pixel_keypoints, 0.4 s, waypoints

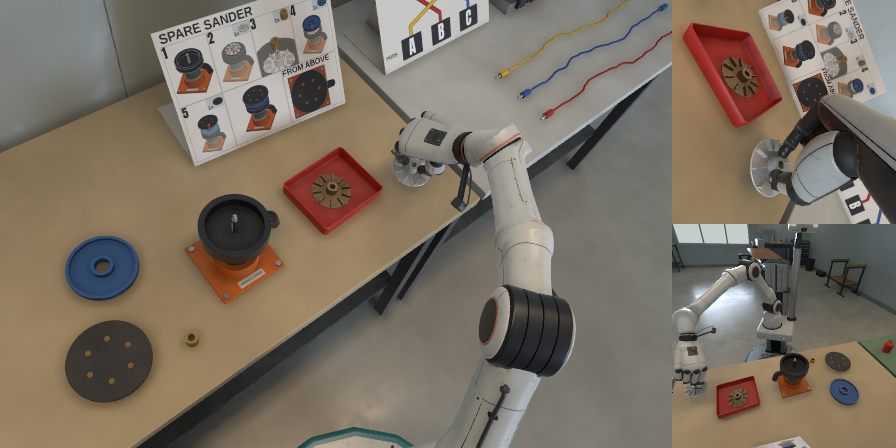R 178 -135 1297, 1 19 98, -86 -51 10, 8, tips 21 47 176, 22 89 177, 10 62 90, -14 59 80, -31 59 73. Camera 1093, 15 -49 -86

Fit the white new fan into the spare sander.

R566379434561408441552402439t501507498i501492498m500501499r500501499l501500500
